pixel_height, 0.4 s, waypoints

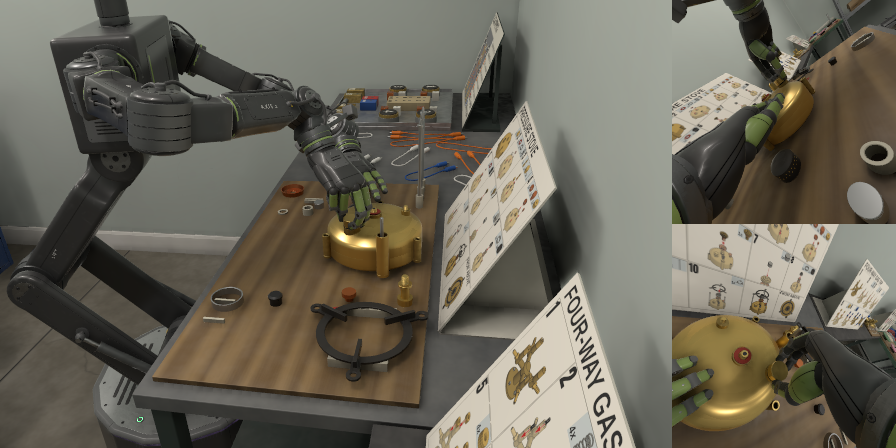R -2 495 963, 0 100 0, 63 0 -77, 23, tips 15 28 124, 25 68 125, 6 64 124, -10 43 56, -22 42 51. L 11 569 1141, 10 90 -43, -17 44 88, 26, tips 55 -104 74, 26 -140 101, 5 -149 106, -17 -145 98, -40 -123 85. Base. Camera 601, -3 46 89, 100 5 0

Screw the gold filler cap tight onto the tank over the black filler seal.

R350217106501500499505t500497500i500503500m500503500r500500500l500500500 L354213027503500501497t500500500i500499498m501504505r500500500l500500500 B500500500
